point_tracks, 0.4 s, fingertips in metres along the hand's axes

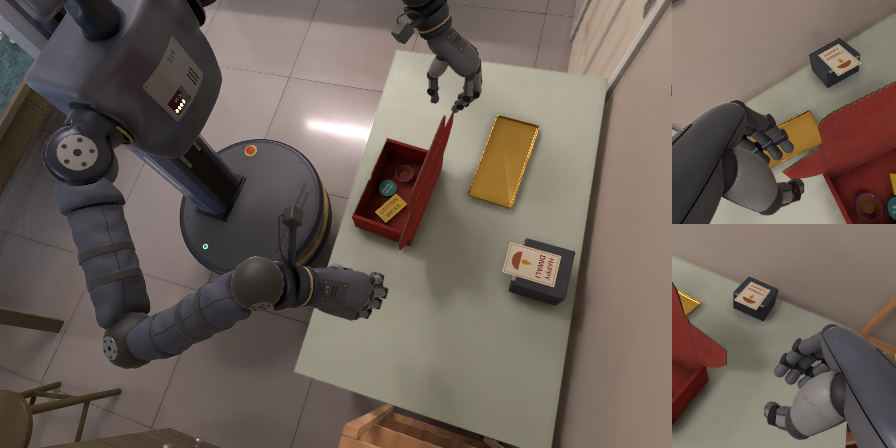R 43 91 791, 26 -1 97, 94 24 -25, 28, tips 15 26 124, 21 68 126, 4 68 125, -12 69 122, -28 71 109. L 213 -237 877, -3 55 83, -90 -38 22, 28, tips 15 -25 125, 21 -68 125, 4 -69 126, -12 -69 122, -28 -71 109. Base. Camera 989, -16 -34 -93
0: (343.3, 285.0, 0.675)
1: (346.7, 271.5, 0.797)
2: (372.9, 278.9, 0.785)
3 thumb: (0.015, 0.026, 0.124)
4 index: (0.021, 0.068, 0.126)
5 middle: (0.004, 0.068, 0.125)
6 ring: (-0.012, 0.069, 0.122)
7 little: (-0.028, 0.071, 0.109)
10: (461.9, 44.9, 0.777)
11: (433.7, 95.8, 0.882)
12: (457.6, 103.7, 0.872)
13 thumb: (0.015, -0.025, 0.125)
14 index: (0.021, -0.068, 0.125)
15 middle: (0.004, -0.069, 0.126)
16 ring: (-0.012, -0.069, 0.122)
17 little: (-0.028, -0.071, 0.109)
base: (0.000, 0.000, 0.000)

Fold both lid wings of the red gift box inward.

0: (386.8, 233.5, 0.693)
1: (381.3, 229.8, 0.815)
2: (407.0, 238.6, 0.805)
3 thumb: (0.015, 0.025, 0.124)
10: (468.1, 49.3, 0.780)
11: (439.4, 99.6, 0.885)
12: (463.4, 107.5, 0.874)
13 thumb: (0.015, -0.026, 0.124)
15 middle: (0.004, -0.068, 0.126)
